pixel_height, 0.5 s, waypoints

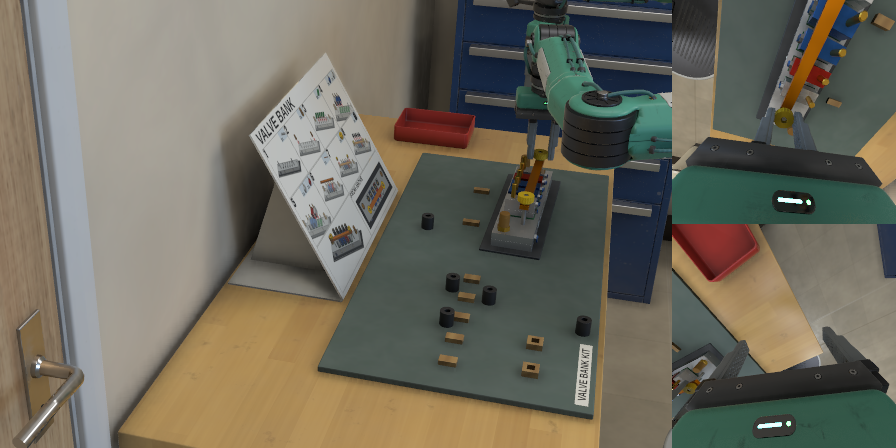R 451 686 2039, 0 100 0, 57 0 82, 110. L 402 740 1751, 0 100 0, -100 0 10, 26. Base. Camera 837, 1 46 89, 100 -2 0

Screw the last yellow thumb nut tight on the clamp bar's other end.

R541074151 L540151097499627501474 B500500500
